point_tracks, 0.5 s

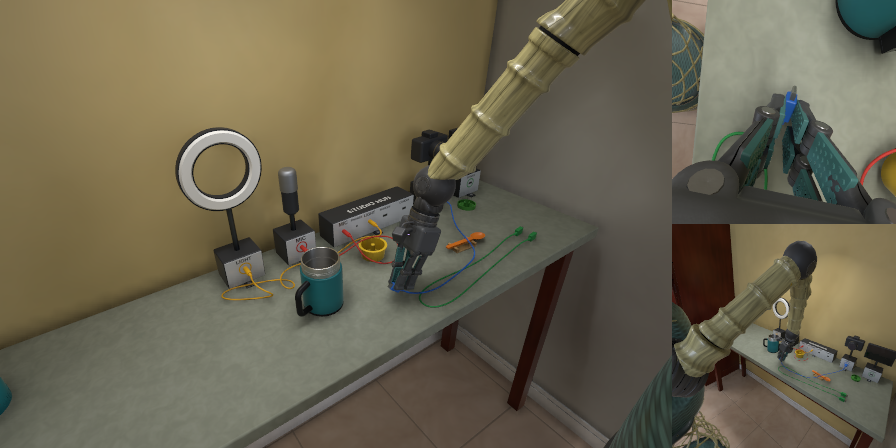R 153 129 901, -23 91 34, -42 -41 81, 10. Base. Camera 624, -4 -86 -51
0: (417.3, 232.1, 0.860)
1: (405.3, 282.7, 0.889)
2: (398.1, 275.8, 0.913)
base: (0.000, 0.000, 0.000)

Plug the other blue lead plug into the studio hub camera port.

0: (443.1, 237.3, 0.869)
1: (411.8, 280.3, 0.892)
2: (406.8, 274.6, 0.906)
